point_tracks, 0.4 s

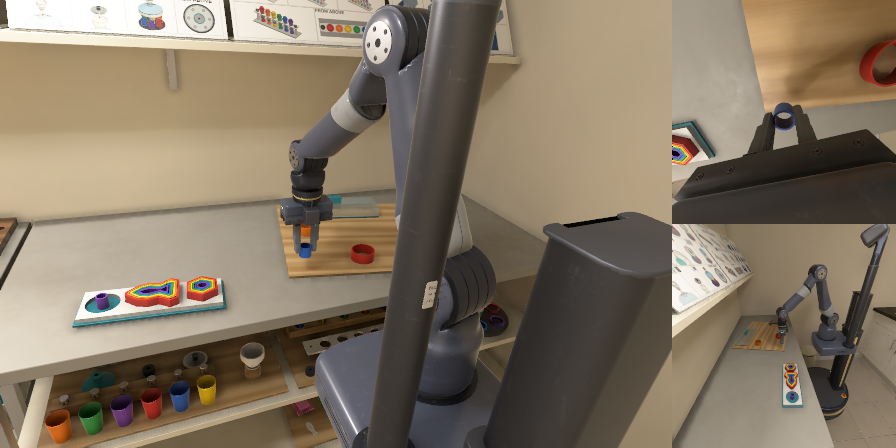R -73 53 987, -6 89 44, 93 -11 36, 29. Base. Camera 558, 7 -90 -44
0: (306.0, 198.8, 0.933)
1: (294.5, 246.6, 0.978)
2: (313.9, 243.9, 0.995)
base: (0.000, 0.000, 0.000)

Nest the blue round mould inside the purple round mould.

0: (248.9, 204.6, 0.882)
1: (241.9, 255.7, 0.924)
2: (257.6, 251.4, 0.946)
